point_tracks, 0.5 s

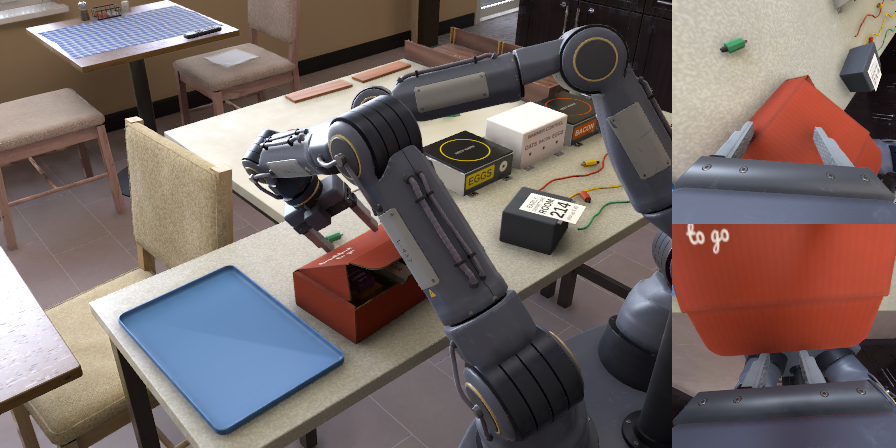R 138 32 1085, 36 92 17, 72 -39 57, 40. L 25 21 1244, 59 58 56, 80 -45 -39, 85. Base. Camera 776, -3 -85 -53
0: (397.4, 172.0, 1.065)
1: (410.8, 251.7, 1.068)
2: (436.1, 236.0, 1.102)
10: (307.8, 194.7, 1.177)
11: (373.5, 221.7, 1.223)
12: (325.7, 247.7, 1.265)
base: (0.000, 0.000, 0.000)

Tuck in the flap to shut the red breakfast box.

0: (402.8, 194.0, 1.078)
1: (404.6, 271.5, 1.100)
2: (429.4, 255.7, 1.135)
10: (308.1, 195.0, 1.177)
11: (374.0, 222.0, 1.223)
12: (326.5, 248.2, 1.264)
